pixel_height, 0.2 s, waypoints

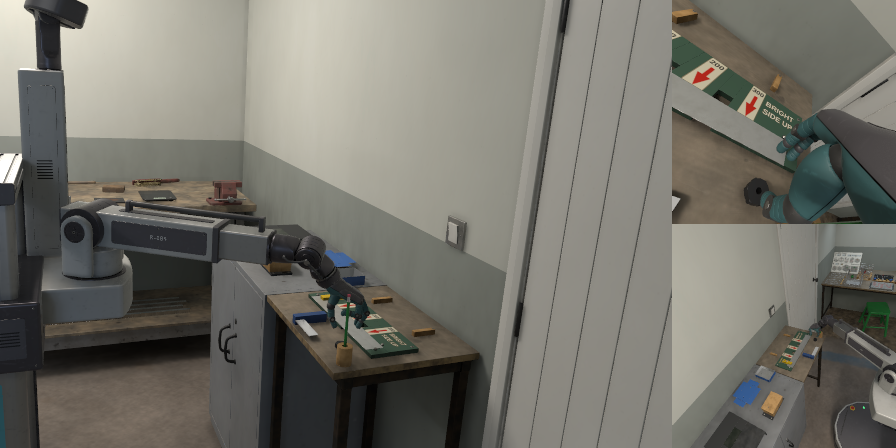R 74 661 1566, 0 100 0, 97 0 24, 48, tips 15 16 122, 24 79 123, 6 79 123, -9 31 78, -18 32 70. Base. Camera 739, 2 24 97, 100 -7 0

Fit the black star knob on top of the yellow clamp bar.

R345323075500500500501t500500500i500500500m500500500r500499499l501500501 B500500500
